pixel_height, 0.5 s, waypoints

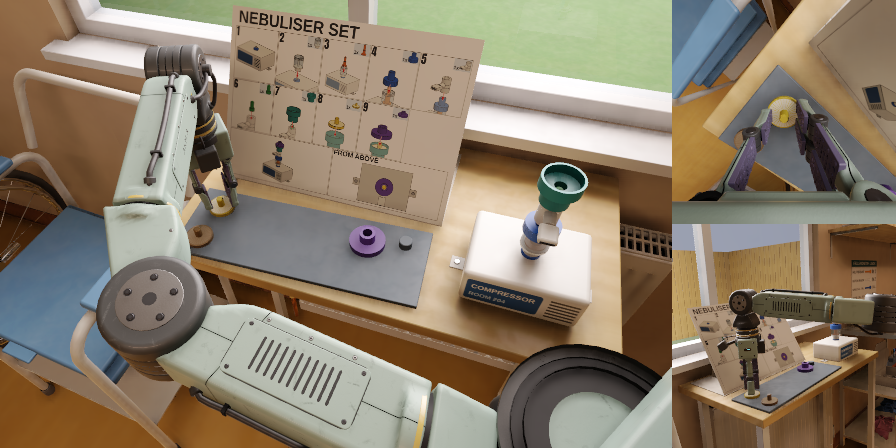R -230 606 579, 0 100 0, 91 0 42, 30. Camera 647, -3 77 64, 100 4 0

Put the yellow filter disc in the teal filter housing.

R217194040500500500470
